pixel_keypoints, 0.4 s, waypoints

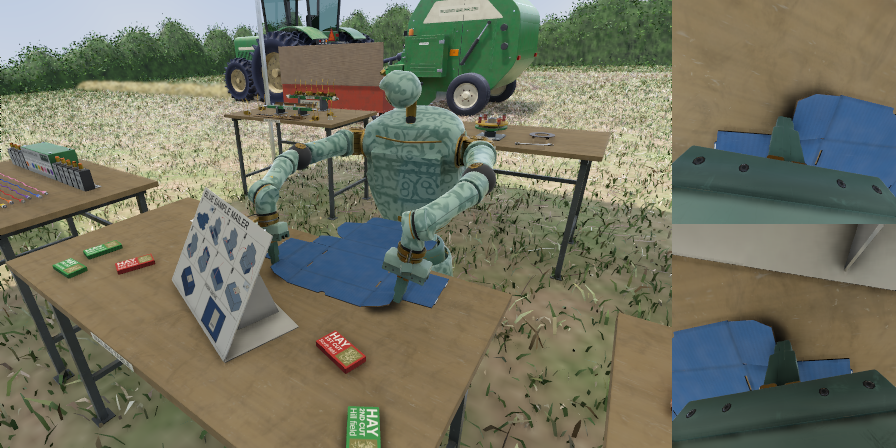R -190 113 1194, 12 96 25, -84 -3 54, 0. L 162 190 996, -16 89 42, -85 -34 40, 0. Base. Camera 623, -4 -91 -42

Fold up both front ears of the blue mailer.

R432491495447545482440546487 L572539495550591500557596502 B500500500
